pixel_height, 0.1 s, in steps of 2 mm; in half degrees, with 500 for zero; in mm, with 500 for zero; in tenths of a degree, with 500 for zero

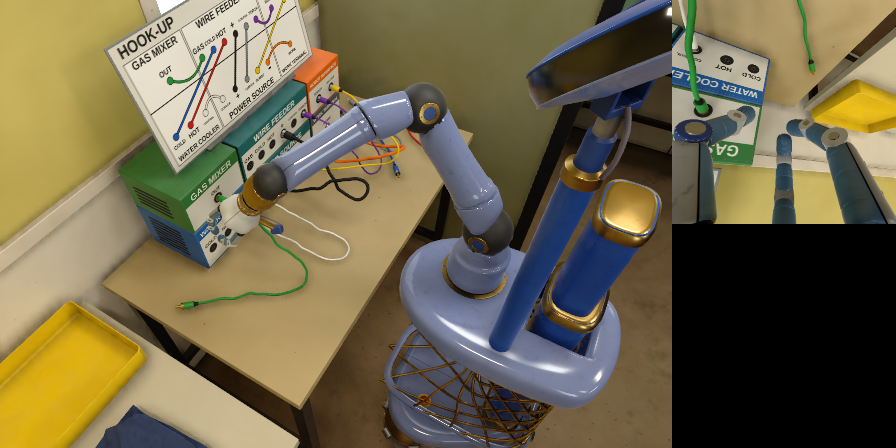R -302 852 702, -60 79 15, -53 -25 -81, 28, tips 0 -43 147, 10 6 146, -10 6 147. Base. Camera 1911, -3 76 64, 100 4 0

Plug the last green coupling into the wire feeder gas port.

R221231530500500500501t500500500i500500500m500500500 B500532500
